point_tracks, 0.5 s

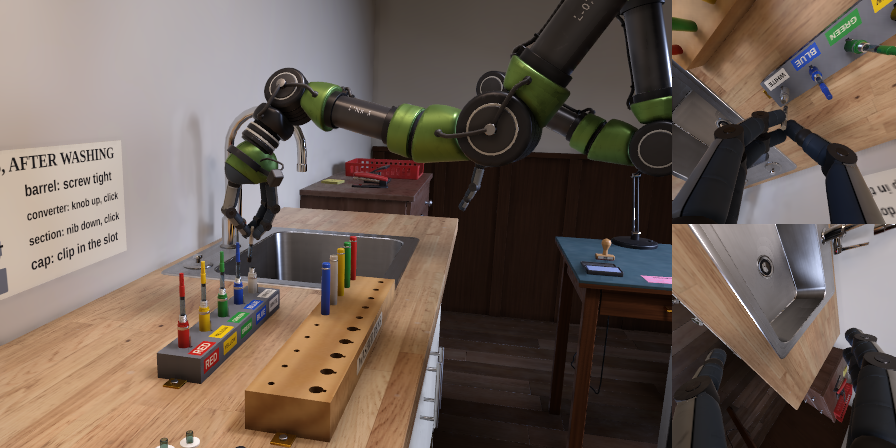R 256 -104 1359, -58 58 57, -53 -80 28, 126, tips 0 -75 146, 12 74 147, -12 74 147. L -148 8 1007, -7 92 38, -84 15 -52, 0, tips 0 8 145, 12 -7 147, -12 -4 145. Base. Camera 365, 2 -98 -20
0: (481.8, 144.6, 1.291)
1: (463.1, 203.3, 1.339)
2: (426.7, 154.5, 1.380)
3: (0.000, -0.075, 0.146)
4: (0.012, 0.074, 0.147)
5: (-0.012, 0.074, 0.147)
10: (250.8, 160.6, 0.962)
11: (244.2, 228.4, 1.002)
12: (254.7, 226.6, 1.013)
13: (0.000, 0.008, 0.145)
14: (0.012, -0.007, 0.147)
15: (-0.012, -0.004, 0.145)
base: (0.000, 0.000, 0.000)

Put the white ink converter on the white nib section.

0: (481.7, 144.7, 1.291)
1: (462.9, 203.3, 1.339)
2: (426.6, 154.5, 1.380)
10: (255.5, 167.6, 0.964)
11: (247.4, 234.7, 1.004)
12: (258.2, 233.0, 1.015)
13: (0.000, 0.006, 0.145)
14: (0.012, -0.001, 0.145)
15: (-0.012, -0.003, 0.145)
